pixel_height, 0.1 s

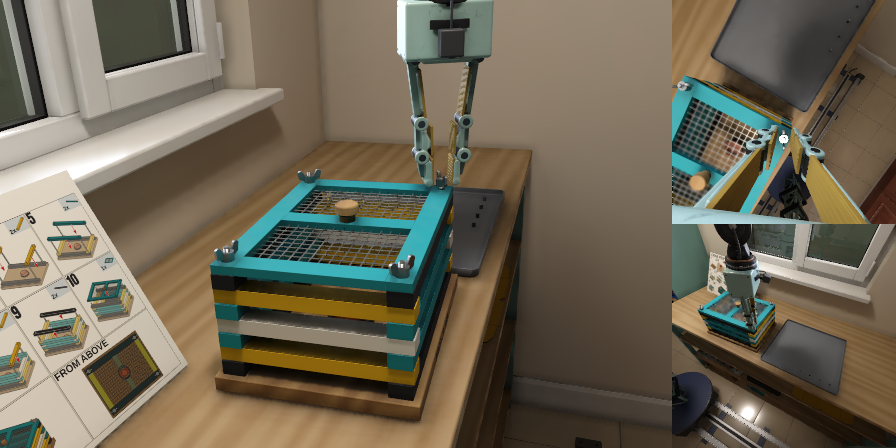R 144 285 930, 0 100 1, 100 0 6, 26. Base. Camera 492, -2 37 93, 100 5 0

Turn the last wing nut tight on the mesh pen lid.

R441169204499505500500 B500500500
